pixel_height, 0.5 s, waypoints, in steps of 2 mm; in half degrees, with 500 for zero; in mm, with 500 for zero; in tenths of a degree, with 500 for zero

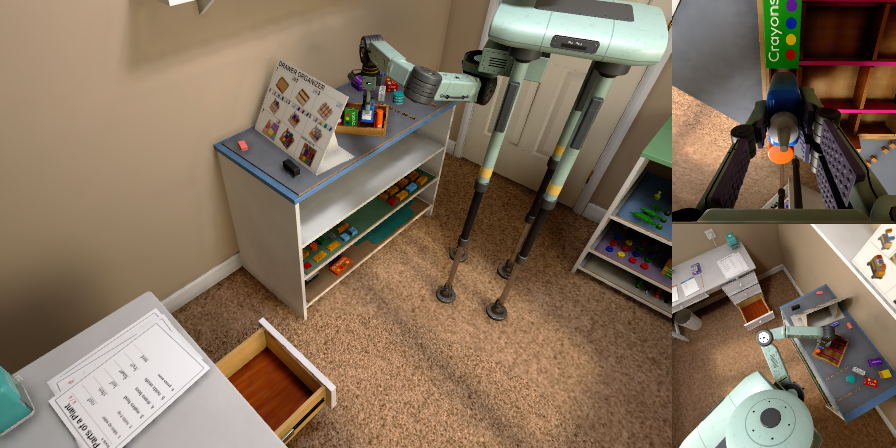R 134 823 1545, 0 100 0, 16 0 99, 26. Base. Camera 1695, 0 69 72, 100 -1 0

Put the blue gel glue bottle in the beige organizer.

R367108433500500500491 B500500500
